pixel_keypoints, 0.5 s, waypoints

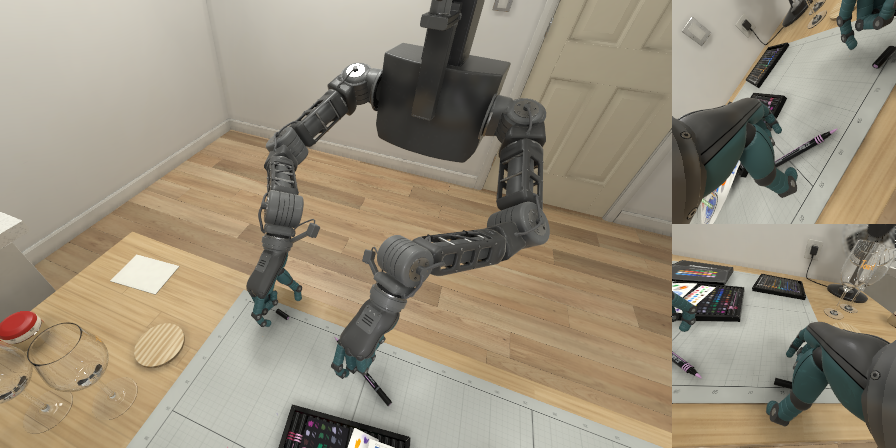R -117 190 709, 26 86 44, -65 50 -58, 52, tips 14 -2 119, 15 85 117, 6 44 74, -10 41 65. L 46 262 630, 7 82 57, 72 -44 53, 40, tips 14 -9 116, 15 -85 116, 6 -44 74, -10 -40 65. Base. Camera 653, 3 -74 -67

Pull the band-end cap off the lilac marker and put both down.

R433486556459556514439573514t501511497i501500500m500500500r500500500 L560575523554646491538664479t501500500i500500500m500500500r500500501 B500500500
